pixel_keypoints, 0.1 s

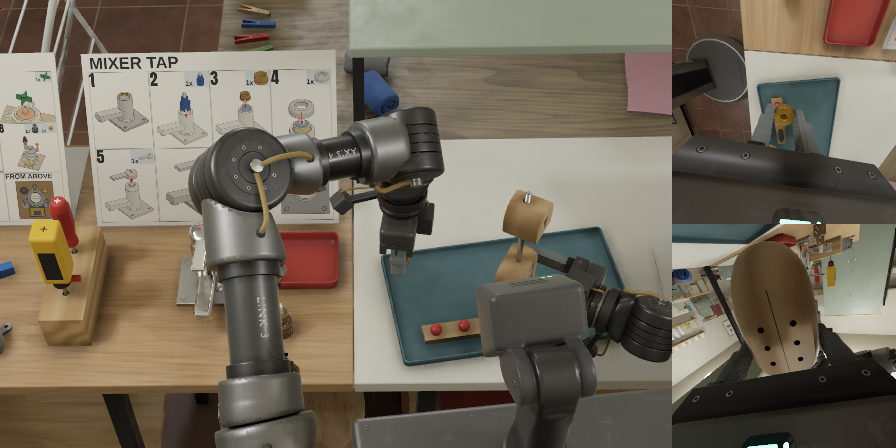R 257 72 1558, -87 -35 34, -49 67 -56, 84. L 94 50 1574, 2 65 76, 17 -75 64, 26. Base. Camera 1409, -3 -65 -76

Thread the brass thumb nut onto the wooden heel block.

R718623497654544496627611499 L548437464546515460549532470 B500500500
